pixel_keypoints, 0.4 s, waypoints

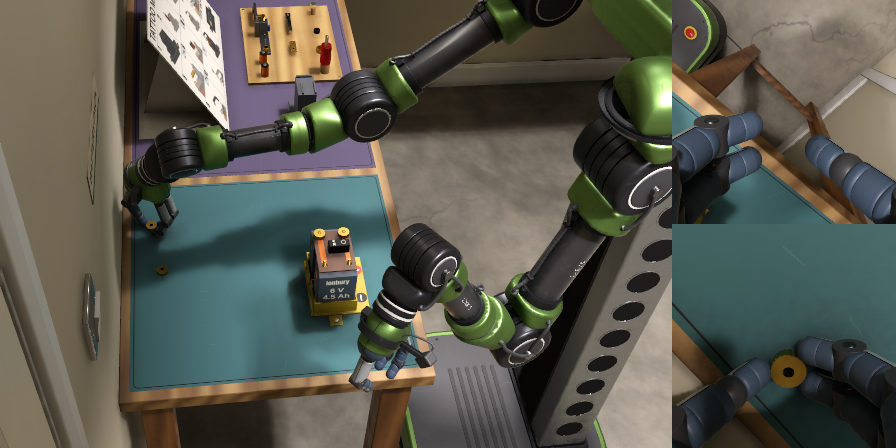R -362 -2 1778, -10 65 75, 92 35 -18, 16, tips 0 -16 146, 12 17 146, -12 16 146. L 63 231 1398, -6 66 75, -67 52 -52, 25, tips 0 21 145, 12 -21 147, -12 -20 147. Base. Camera 1365, 6 -66 -75

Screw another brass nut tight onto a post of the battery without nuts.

R311434500311494500320499501t500509496i500493498m500494498 L548656500t500500500i500501500m500500500 B500500500
